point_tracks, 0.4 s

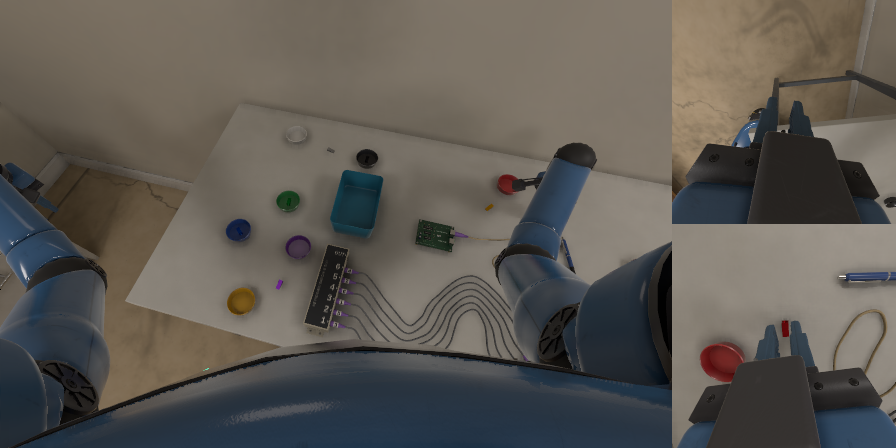R 575 -43 885, 23 44 87, 10 88 -47, 19. L -669 -30 719, -8 40 91, 51 -77 38, 19. Base. Head -6 62. Camera 802, 0 -47 -88
0: (555.1, 184.5, 0.781)
1: (536.3, 201.7, 0.894)
2: (541.9, 213.5, 0.876)
10: (-4.8, 182.8, 0.610)
11: (50.3, 203.7, 0.727)
12: (35.5, 216.5, 0.712)
base: (0.000, 0.000, 0.000)
head: (-0.104, 1.082)

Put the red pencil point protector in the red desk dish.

0: (549.4, 189.9, 0.802)
1: (530.8, 204.0, 0.918)
2: (538.1, 219.8, 0.894)
10: (-4.7, 182.7, 0.610)
11: (50.3, 203.7, 0.727)
12: (35.5, 216.5, 0.712)
head: (-0.101, 1.082)
